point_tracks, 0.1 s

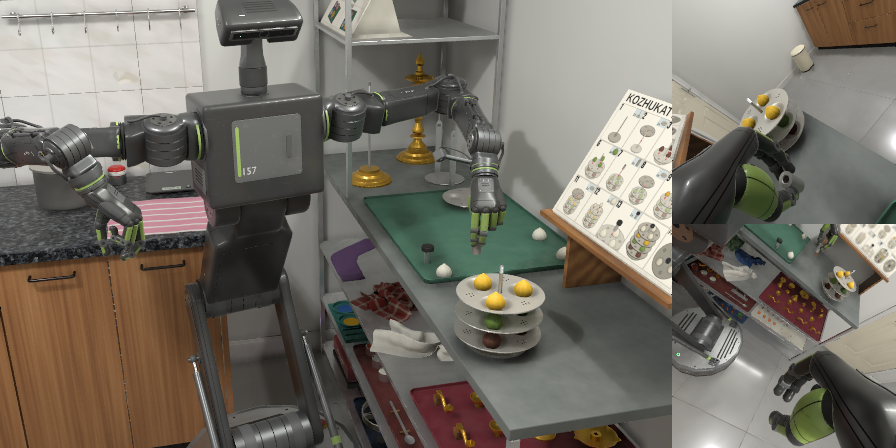R -421 51 1435, -22 92 34, 96 14 23, 18, tips 15 31 124, 23 63 126, 6 63 125, -10 40 66, -21 39 60. L 315 33 1676, 0 94 33, 7 -33 94, 12, tips 15 -31 124, 23 -60 125, 6 -57 125, -10 -41 57, -21 -40 52. Base. Camera 800, -1 -93 -37
0: (122.6, 191.3, 1.395)
1: (104.9, 248.3, 1.431)
2: (125.2, 251.0, 1.440)
3: (0.015, 0.031, 0.124)
4: (0.023, 0.063, 0.126)
5: (0.006, 0.063, 0.125)
6: (-0.010, 0.040, 0.066)
7: (-0.021, 0.039, 0.060)
10: (479.6, 186.2, 1.637)
11: (475.3, 235.3, 1.692)
12: (476.8, 240.3, 1.661)
13: (0.015, -0.031, 0.124)
14: (0.023, -0.060, 0.125)
15: (0.006, -0.057, 0.125)
16: (-0.010, -0.041, 0.057)
17: (-0.021, -0.040, 0.052)
base: (0.000, 0.000, 0.000)

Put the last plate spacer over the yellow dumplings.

0: (122.5, 191.3, 1.395)
1: (104.9, 248.4, 1.431)
2: (125.1, 251.0, 1.440)
3: (0.015, 0.032, 0.124)
6: (-0.010, 0.041, 0.066)
10: (485.7, 184.9, 1.585)
11: (481.4, 236.5, 1.635)
12: (482.2, 239.7, 1.616)
13: (0.015, -0.039, 0.122)
14: (0.023, -0.056, 0.124)
15: (0.006, -0.052, 0.123)
16: (-0.011, -0.042, 0.056)
17: (-0.021, -0.041, 0.051)
